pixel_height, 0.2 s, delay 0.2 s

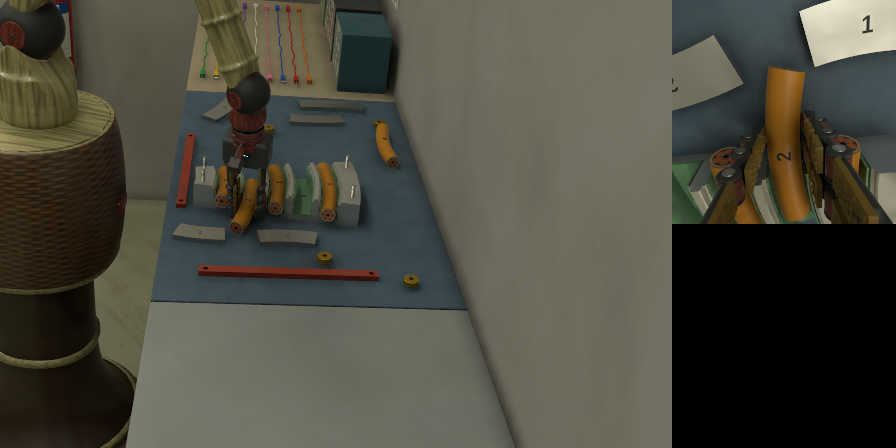R -99 902 1540, 2 99 17, -99 -1 16, 36. Base. Camera 935, 5 51 86, 100 -10 0

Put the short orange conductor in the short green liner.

R245207033500503501511 B500500500
